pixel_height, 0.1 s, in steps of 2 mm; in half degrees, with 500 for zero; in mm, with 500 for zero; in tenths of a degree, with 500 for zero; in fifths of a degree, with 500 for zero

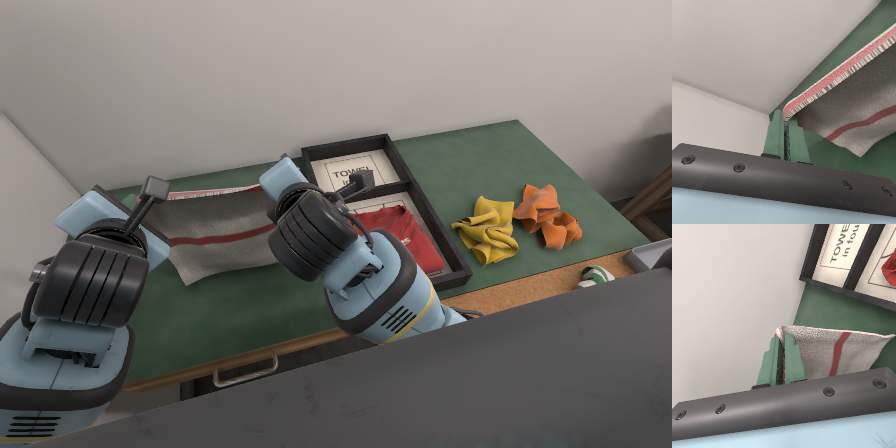R -73 350 367, -24 43 87, 55 80 -25, 5. L -305 347 306, -38 40 83, 52 84 -16, 3. Base. Head -15 52. Camera 1397, 0 79 61, 100 0 0

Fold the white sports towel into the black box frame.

R289176514497500500499 L139201517496502500498
